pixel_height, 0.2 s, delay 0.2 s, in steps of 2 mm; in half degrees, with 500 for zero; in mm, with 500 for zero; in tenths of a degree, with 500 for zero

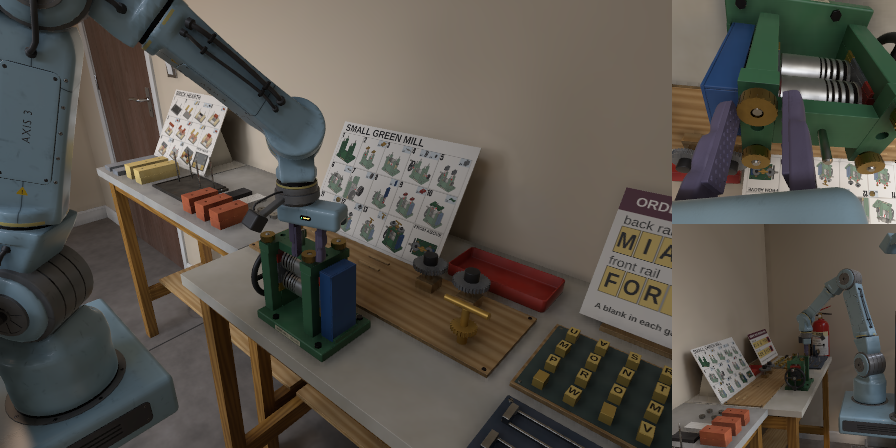R -63 336 623, -1 100 0, -91 -1 42, 32. Base. Camera 1369, 0 42 91, 100 1 0

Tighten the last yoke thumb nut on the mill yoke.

R298252517500408500500 B500500500
